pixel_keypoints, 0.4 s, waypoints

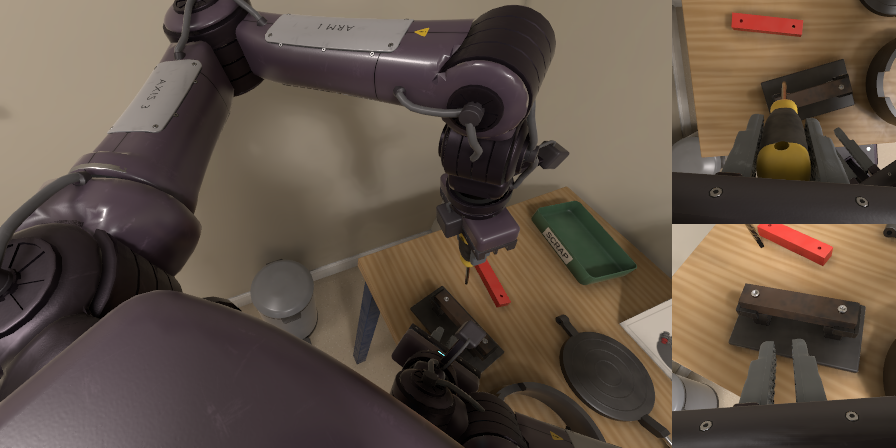R 184 196 534, 45 -5 89, 78 51 -36, 13. L 203 33 471, 29 52 80, 22 78 -59, 33. Base. Camera 1507, 0 -59 -81

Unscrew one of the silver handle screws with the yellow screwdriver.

R589721506596665503613685501 L670460500642546523635529482 B500500500
